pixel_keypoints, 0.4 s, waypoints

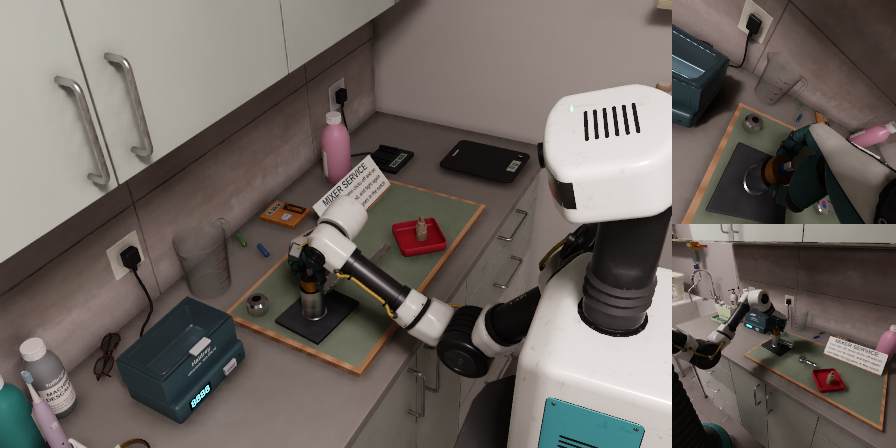R -54 112 1384, 7 80 59, -66 -41 63, 38, tips 14 18 124, 24 71 126, 6 71 125, -10 43 56, -22 41 51. Base. Camera 1022, -7 -81 -59

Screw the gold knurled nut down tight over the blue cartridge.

R462509501479590497456566505t501493500i500512500m500512500r500497508l501498507 B500500500
